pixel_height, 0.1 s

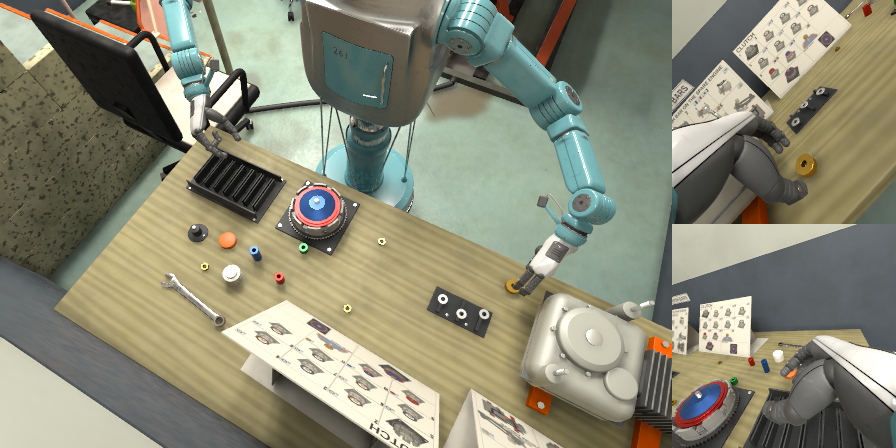R -279 801 622, 70 62 -37, -47 0 -88, 28, tips 15 17 124, 15 76 125, 6 43 74. L 459 917 307, -8 99 -11, 57 14 81, 55, tips 15 -12 124, 24 -82 125, 6 -82 125. Base. Camera 977, -1 90 44, 100 1 0

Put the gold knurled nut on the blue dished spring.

R228144176t500500500i500499500m500500500 L523277060502500499500t500500500i500500500m500500500 B500500500
